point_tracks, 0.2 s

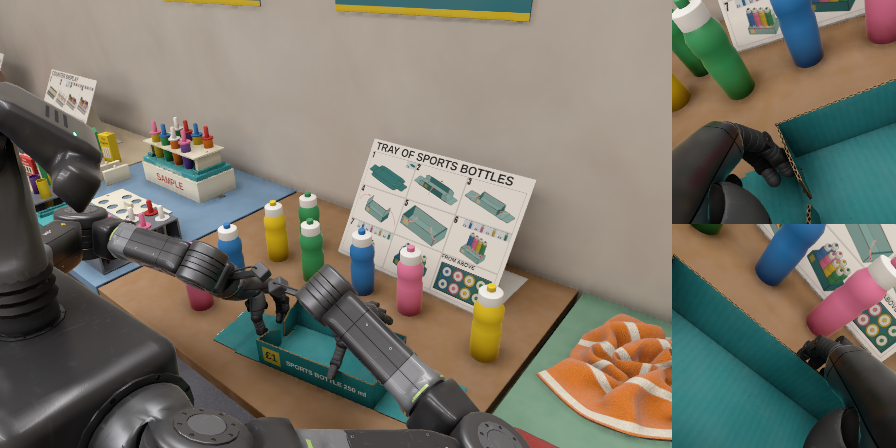R 29 229 939, 4 88 46, 47 -43 78, 96, tips 15 -31 111, 21 125 111, 4 126 111, -12 123 111, -29 118 91. L -122 202 1025, 26 90 34, -38 43 -82, 47, tips 15 -16 125, 24 -78 125, 6 -78 125, -10 -40 66, -21 -39 60. Base. Camera 699, -4 -88 -48
0: (349.3, 295.1, 0.883)
1: (336.1, 370.0, 0.894)
2: (364.5, 330.6, 0.984)
3: (0.015, -0.031, 0.111)
4: (0.021, 0.125, 0.111)
5: (0.004, 0.126, 0.111)
6: (-0.012, 0.123, 0.111)
7: (-0.029, 0.118, 0.091)
10: (254.2, 272.5, 0.984)
11: (265.1, 335.3, 0.998)
12: (281.4, 315.4, 1.053)
13: (0.015, -0.016, 0.125)
14: (0.024, -0.078, 0.125)
15: (0.006, -0.078, 0.125)
16: (-0.010, -0.040, 0.066)
17: (-0.021, -0.039, 0.060)
base: (0.000, 0.000, 0.000)

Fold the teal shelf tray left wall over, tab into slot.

0: (348.5, 295.6, 0.882)
1: (335.5, 370.6, 0.894)
2: (363.9, 330.8, 0.983)
3: (0.015, -0.028, 0.113)
4: (0.021, 0.123, 0.112)
5: (0.004, 0.125, 0.112)
6: (-0.012, 0.122, 0.111)
10: (254.8, 272.5, 0.984)
11: (265.7, 335.4, 0.997)
12: (281.9, 315.5, 1.052)
16: (-0.010, -0.041, 0.066)
